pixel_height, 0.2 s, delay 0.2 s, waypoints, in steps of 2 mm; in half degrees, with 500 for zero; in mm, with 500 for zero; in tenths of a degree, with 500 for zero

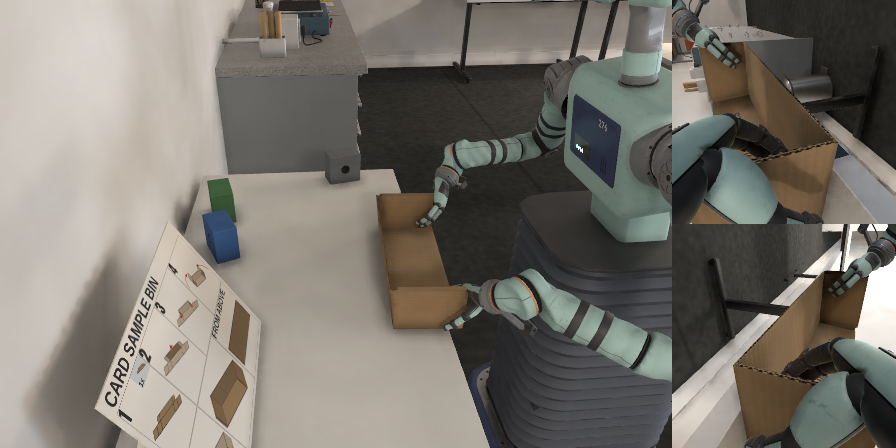R 219 748 1221, -71 71 -1, 2 0 -100, 50, tips 13 8 104, 18 71 105, 3 71 105. L 220 748 831, -71 71 -2, 2 0 -100, 50, tips 13 -8 104, 18 -70 105, 3 -71 105. Base. Camera 1511, 0 53 85, 100 1 0

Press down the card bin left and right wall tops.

R396217382500500500501t500501500m499500500 L415316381500501500499t500499500i500500500m500500500 B500501500
